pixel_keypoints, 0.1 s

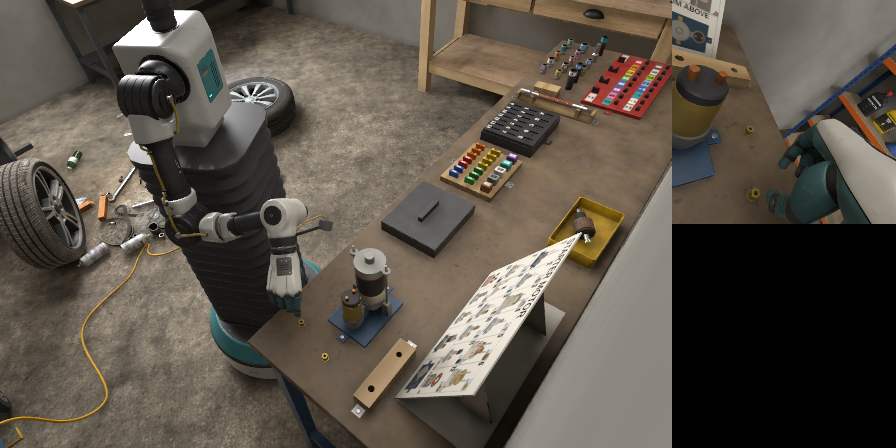R -89 192 1044, 10 76 64, 2 64 -76, 15, tips 15 25 124, 15 67 125, 6 43 74, -10 40 66, -22 39 60. Base. Camera 970, -10 -67 -73

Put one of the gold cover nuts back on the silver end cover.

R454580520462623516462637521t500505499i500495499m500500500r500500500l500500500 B500500500
